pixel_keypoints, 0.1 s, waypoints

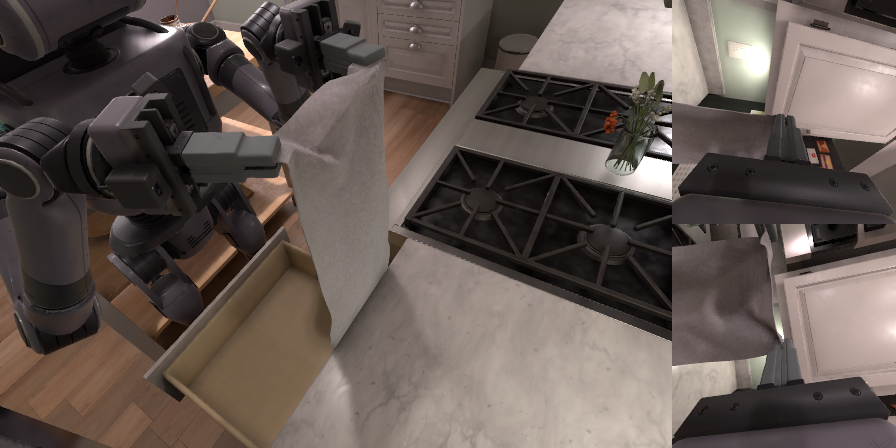R -59 -56 308, 99 1 -13, -10 -65 -75, 2. L 34 -172 392, 62 46 -63, -18 -70 -69, 2. Camera 1537, -13 -66 -74

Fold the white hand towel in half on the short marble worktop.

R285392527416401522409376535 L455227519515239527517263518
